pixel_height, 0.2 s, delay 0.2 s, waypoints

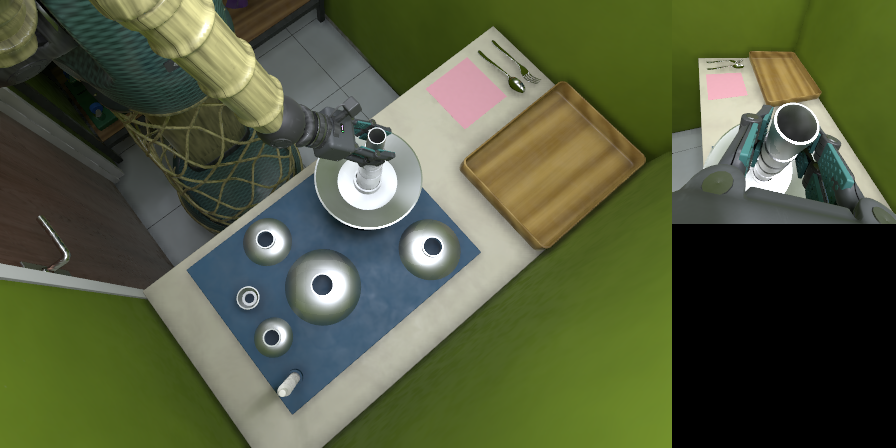R 84 782 350, 78 62 9, 11 -1 -99, 40. Camera 1116, 0 97 23, 100 0 0

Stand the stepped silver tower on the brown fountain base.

R377146329501500500480
